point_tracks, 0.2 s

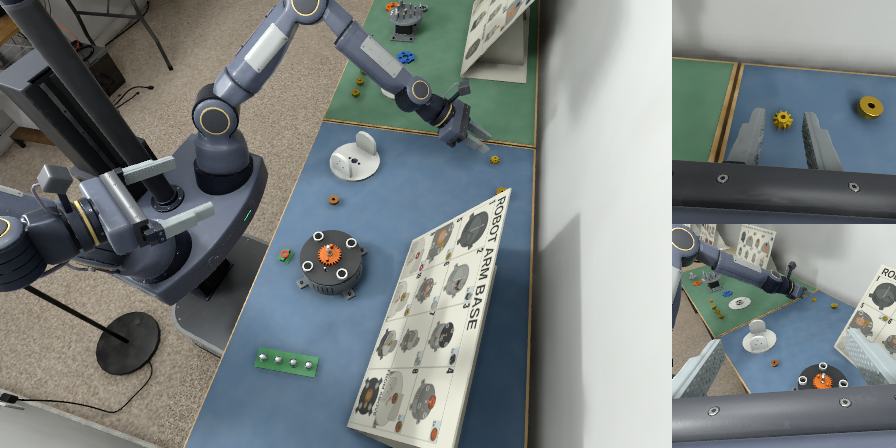R -222 -55 578, 75 -40 52, 64 61 -46, 110. L 373 -205 989, 86 45 25, -28 82 -50, 33. Base. Camera 813, -9 -54 -84
0: (96.9, 218.2, 0.516)
1: (164.2, 161.7, 0.608)
2: (206.0, 212.3, 0.548)
10: (446.1, 116.6, 0.959)
11: (482.5, 149.0, 0.976)
12: (484.5, 133.8, 1.003)
base: (0.000, 0.000, 0.000)

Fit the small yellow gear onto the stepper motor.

0: (96.8, 218.3, 0.516)
1: (164.2, 161.7, 0.608)
2: (205.9, 212.3, 0.548)
10: (449.2, 120.5, 0.965)
11: (485.4, 152.6, 0.982)
12: (487.3, 137.5, 1.009)
